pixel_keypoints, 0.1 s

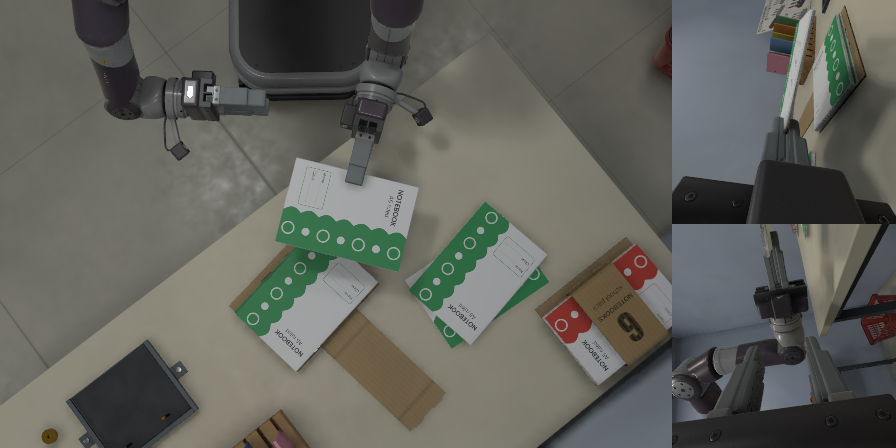R -126 -201 1296, 100 5 -1, 0 11 99, 43. L 31 -76 1283, -25 96 -10, -1 10 99, 3. Base. Camera 1362, 0 -11 -99

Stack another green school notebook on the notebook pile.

R352313500 L555328501521422499521420503 B500500500
